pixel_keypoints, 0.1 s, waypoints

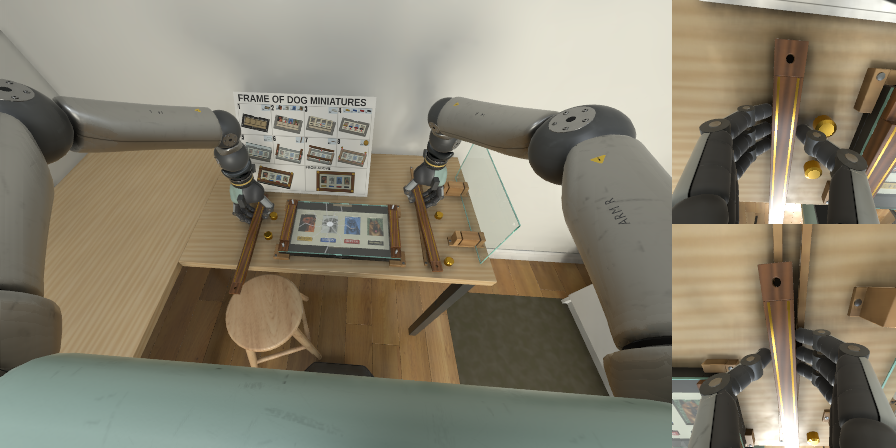R 272 -82 820, -1 59 81, 100 0 1, 26, tips 0 -23 144, 23 21 145, 0 21 145, -23 21 146. L -246 -30 791, 1 58 82, 100 5 -4, 26, tips 0 22 144, 23 -22 147, 0 -22 146, -23 -22 146. Base. Head 4 54. Camera 647, 0 -58 -82

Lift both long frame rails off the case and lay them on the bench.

R596413484574456486592456486t500494500i500509501m500508501r500507501 L408440485429481486411480487t500507500i500492500m500493500r500492500 B500500500 E495498
